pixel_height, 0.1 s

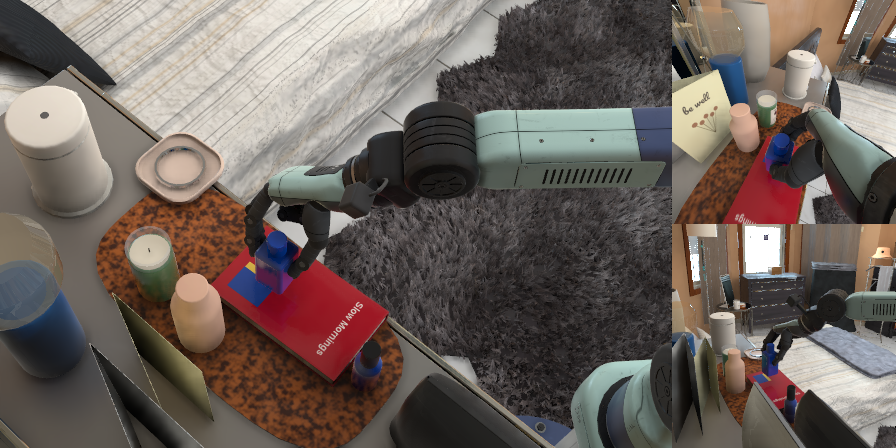R -22 826 431, -30 86 -41, -81 -1 58, 33, tips 15 19 124, 24 67 125, 7 67 125, -10 42 56, -22 42 51. Camera 931, 5 87 50, 100 -6 0

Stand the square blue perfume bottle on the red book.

R297272090500500499485t502521495i499489497m499489496r500500500l500500500
